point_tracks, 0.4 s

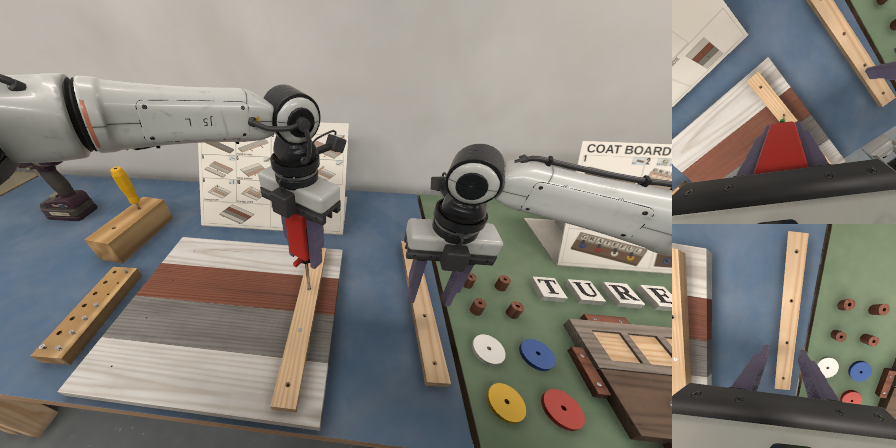R 176 135 504, 0 77 64, 99 7 -9, 54. L -58 57 510, 0 76 65, 81 38 -44, 42. Base. Head 0 40. Camera 516, 0 -77 -64
0: (445.2, 250.0, 0.427)
1: (408.3, 292.8, 0.508)
2: (448.8, 296.6, 0.501)
10: (298.9, 201.8, 0.433)
11: (317.0, 260.3, 0.497)
12: (292.3, 246.4, 0.524)
base: (0.000, 0.000, 0.000)
head: (-0.001, 0.699)

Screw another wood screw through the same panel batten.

0: (444.6, 249.6, 0.429)
1: (408.0, 292.5, 0.509)
2: (448.4, 296.2, 0.503)
10: (299.1, 208.7, 0.442)
11: (314.8, 264.2, 0.508)
12: (294.5, 252.4, 0.531)
head: (-0.002, 0.699)
